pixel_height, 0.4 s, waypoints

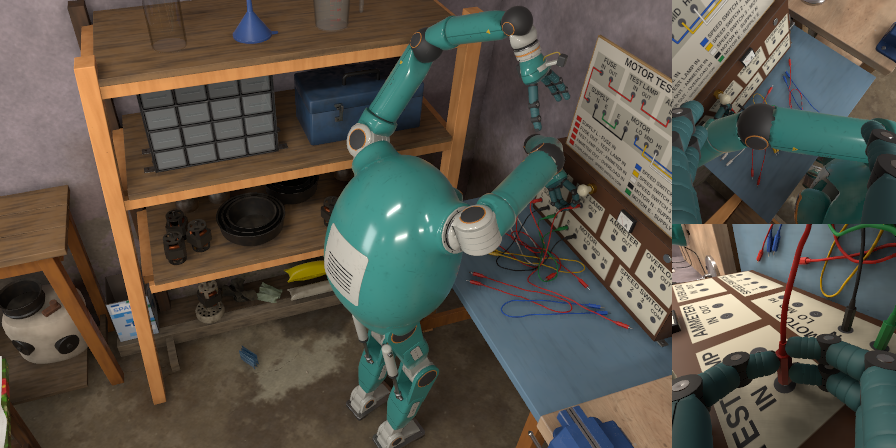R 749 1177 1421, 46 56 -69, -19 82 54, 5, tips 0 -12 129, 12 9 131, -12 11 131. L 531 737 1275, 47 85 -24, -60 11 -79, 126, tips 0 75 145, 12 -74 147, -12 -74 147. Base. Camera 1350, 0 66 75, 100 0 0

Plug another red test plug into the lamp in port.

R573207173500500500495t500516489i500487492m500485492 L549109612 B500500500
